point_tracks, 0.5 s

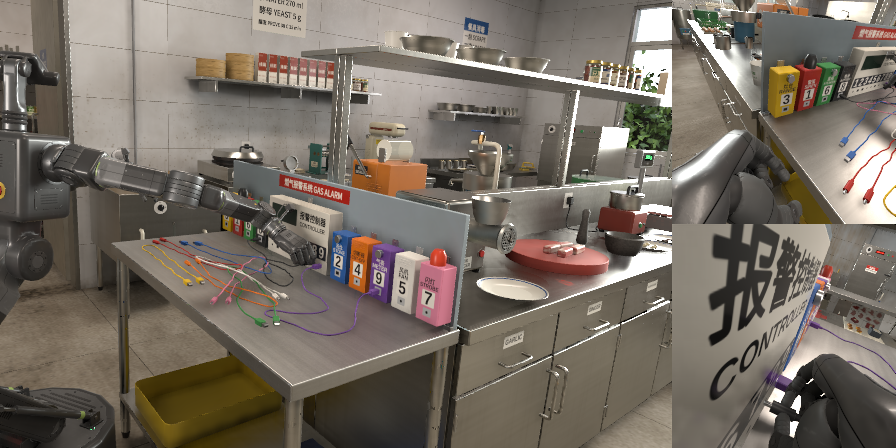R -89 135 1661, 35 88 32, 69 -1 -72, 1, tips 18 34 106, 19 55 107, 7 45 62, -10 43 56, -22 42 51. L -746 -101 2087, 23 87 -44, -91 3 -41, 13, tips 15 -27 124, 15 -66 125, 6 -44 74, -10 -41 66, -21 -39 59. Base. Camera 526, 6 -98 -21
0: (293.2, 232.5, 1.623)
1: (305.1, 265.2, 1.669)
2: (309.3, 265.5, 1.654)
3: (0.018, 0.034, 0.106)
4: (0.019, 0.055, 0.107)
5: (0.007, 0.045, 0.062)
6: (-0.010, 0.043, 0.056)
7: (-0.022, 0.042, 0.051)
10: (147.1, 173.0, 2.140)
11: (144.8, 197.8, 2.081)
12: (153.5, 197.7, 2.094)
13: (0.015, -0.027, 0.124)
14: (0.015, -0.066, 0.125)
15: (0.006, -0.044, 0.074)
16: (-0.010, -0.041, 0.066)
17: (-0.021, -0.039, 0.059)
base: (0.000, 0.000, 0.000)

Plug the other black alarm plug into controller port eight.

0: (291.1, 233.8, 1.614)
1: (303.0, 266.6, 1.660)
2: (307.1, 267.0, 1.645)
3: (0.021, 0.053, 0.095)
4: (0.023, 0.038, 0.095)
6: (-0.010, 0.044, 0.056)
10: (147.7, 173.1, 2.141)
11: (145.3, 198.0, 2.082)
12: (154.1, 197.9, 2.095)
14: (0.015, -0.067, 0.125)
15: (0.006, -0.043, 0.074)
17: (-0.021, -0.039, 0.060)
base: (0.000, 0.000, 0.002)
